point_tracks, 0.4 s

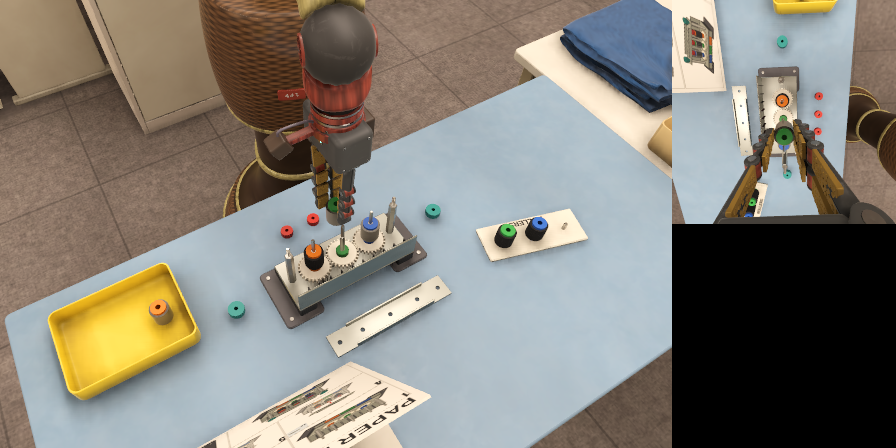R 1 -31 790, 0 57 82, -51 -71 49, 30. Base. Camera 817, 0 -57 -82
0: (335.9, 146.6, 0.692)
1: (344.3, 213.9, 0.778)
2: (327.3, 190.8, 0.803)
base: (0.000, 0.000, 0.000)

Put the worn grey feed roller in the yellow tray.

0: (267.1, 164.3, 0.668)
1: (282.5, 229.5, 0.757)
2: (269.3, 208.7, 0.778)
